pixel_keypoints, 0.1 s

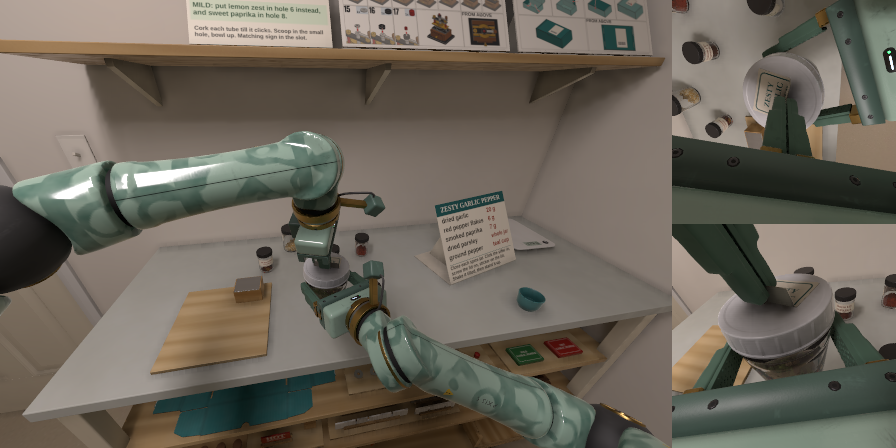R -18 116 495, -49 -25 83, 87 -24 44, 84. L -21 69 456, 5 68 73, -16 73 -67, 0. Base. Camera 507, 0 -88 -48

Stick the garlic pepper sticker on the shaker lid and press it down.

R524632499469595503510571495 L481490506487563505489550505 B500500500
